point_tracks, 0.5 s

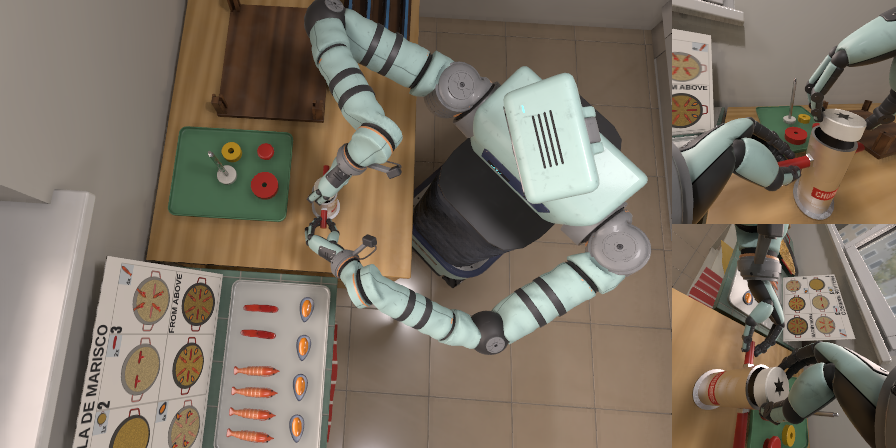R -23 -80 942, -22 -1 97, -69 71 -15, 43, tips 13 11 104, 20 67 105, 5 67 105. L -29 -5 989, 3 -64 77, 100 7 2, 9, tips 13 -27 104, 17 -48 105, 3 -49 105. Base. Camera 1067, 0 -21 -98
0: (337.1, 182.3, 0.826)
1: (334.5, 176.6, 0.947)
2: (314.5, 196.7, 0.938)
3: (0.013, 0.011, 0.104)
4: (0.020, 0.067, 0.105)
5: (0.005, 0.067, 0.105)
10: (319.2, 257.8, 0.897)
11: (328.5, 221.5, 0.989)
12: (316.0, 220.6, 0.989)
13: (0.013, -0.027, 0.104)
14: (0.017, -0.048, 0.105)
15: (0.003, -0.049, 0.105)
base: (0.000, 0.000, 0.000)

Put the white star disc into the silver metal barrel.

0: (336.4, 183.4, 0.832)
1: (331.3, 180.4, 0.952)
2: (316.1, 195.7, 0.945)
3: (0.014, 0.028, 0.102)
4: (0.019, 0.058, 0.104)
5: (0.005, 0.058, 0.103)
10: (319.2, 257.9, 0.897)
11: (326.6, 221.4, 0.989)
12: (317.9, 220.8, 0.989)
13: (0.013, -0.037, 0.101)
14: (0.017, -0.043, 0.103)
15: (0.003, -0.045, 0.103)
